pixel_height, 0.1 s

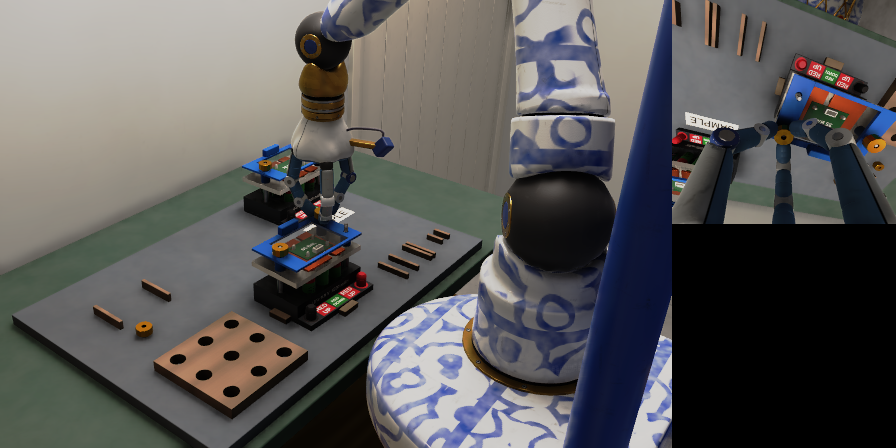R -13 506 958, 0 100 0, -77 0 -63, 17, tips 0 -16 146, 14 8 146, -15 8 146. Base. Camera 630, 1 48 88, 100 -2 0

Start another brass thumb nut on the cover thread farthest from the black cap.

R321209124500551500485t500507497i490494495m508494496 B500500500
